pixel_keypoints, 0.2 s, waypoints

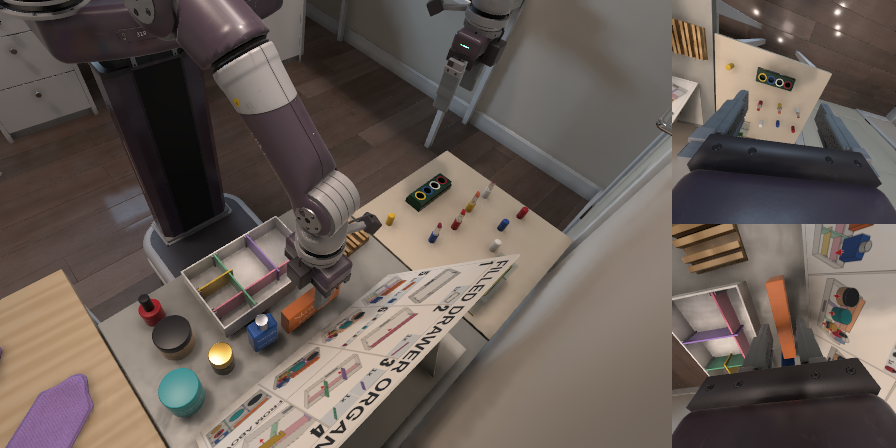R -38 110 632, -11 60 79, 68 63 -38, 34. L 229 -252 732, -11 60 79, 64 -56 52, 94. Base. Camera 645, 12 -60 -79

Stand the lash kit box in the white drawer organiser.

R481549529466589524486622525 L643209500 B500500500
